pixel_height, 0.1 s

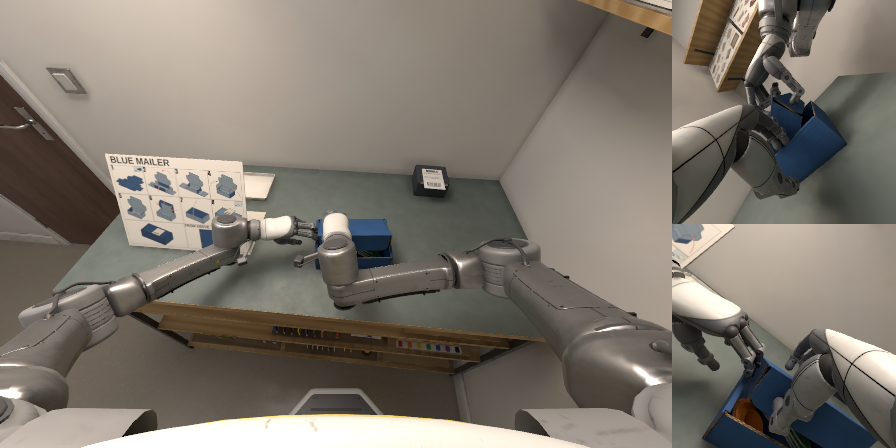R -12 582 436, 0 93 36, -1 -36 93, 29, tips 14 18 123, 17 81 123, 6 47 81, -11 44 71. L -94 638 465, 57 77 27, -80 60 0, 52, tips 13 -17 134, 25 -84 135, 7 -86 136, -11 -43 71. Base. Head 0 50. Camera 701, 0 77 64, 100 0 0

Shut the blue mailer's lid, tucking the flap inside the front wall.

R331238106505500500485t501507499i500500500m500500501r500500500 L305240053500500503485t500500500i499522495m500500500r500500500 B500500500
